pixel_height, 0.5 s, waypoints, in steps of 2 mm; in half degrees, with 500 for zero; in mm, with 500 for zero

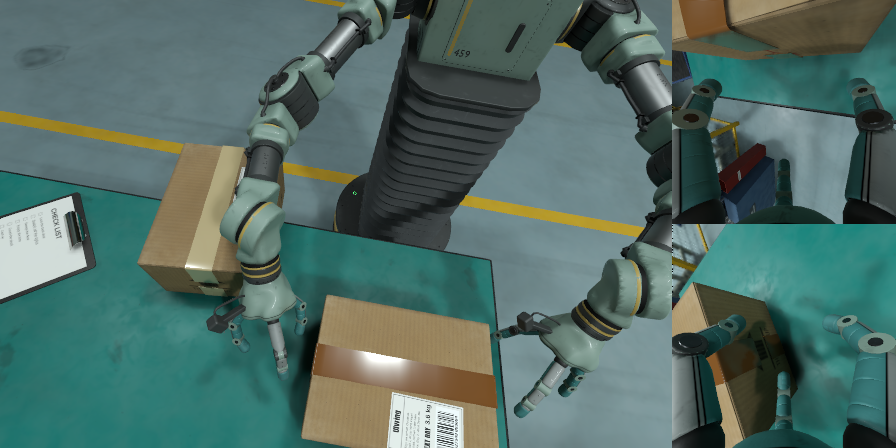R -52 608 103, 13 80 -58, -31 59 74, 96, tips 0 -56 147, 49 28 146, -49 28 147. L 399 618 61, -28 87 -41, -36 31 88, 142, tips 0 82 147, 70 -41 146, -71 -41 146. Camera 1523, 8 86 51, 100 -9 0

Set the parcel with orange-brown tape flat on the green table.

R282350441499494506499t500500500i500501500m500500500 L515385439499500500500t500500500i500500500m499500501
